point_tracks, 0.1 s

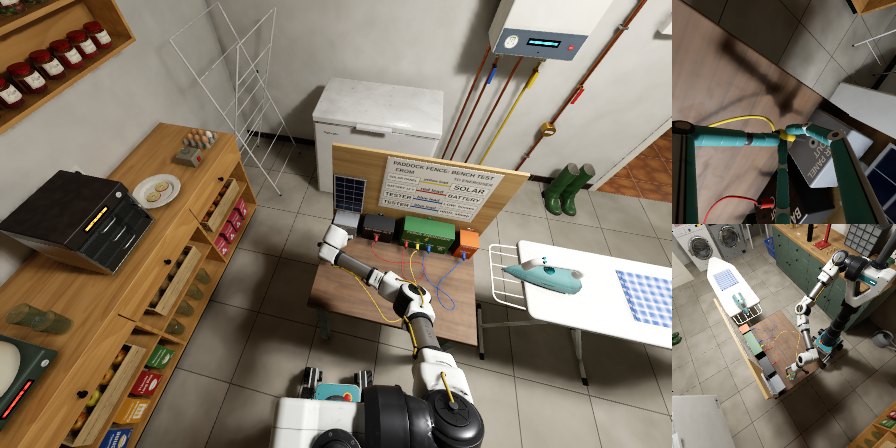R 27 87 1331, 10 14 98, 21 -97 12, 11, tips 0 -13 167, 10 3 200, -12 4 201. Base. Camera 2001, 0 -56 -83
0: (338.3, 238.7, 1.213)
1: (339.9, 244.0, 1.329)
2: (341.3, 237.7, 1.333)
3: (0.000, -0.013, 0.167)
4: (0.010, 0.003, 0.200)
5: (-0.012, 0.004, 0.201)
base: (0.000, 0.000, 0.000)

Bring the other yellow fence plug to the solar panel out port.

0: (338.4, 235.4, 1.223)
1: (340.2, 241.1, 1.339)
2: (341.8, 234.6, 1.342)
4: (-0.013, -0.002, 0.192)
5: (0.012, 0.000, 0.193)
